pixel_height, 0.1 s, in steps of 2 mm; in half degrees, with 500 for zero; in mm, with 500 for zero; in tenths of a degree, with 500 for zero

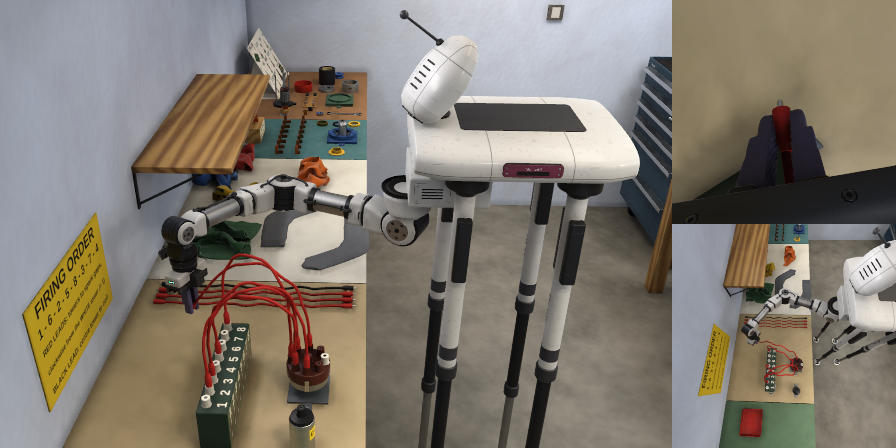R -378 1078 1480, 5 100 -4, 46 1 89, 12. Base. Camera 1202, 0 49 87, 100 0 0

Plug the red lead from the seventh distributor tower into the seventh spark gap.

R194311071490498481488
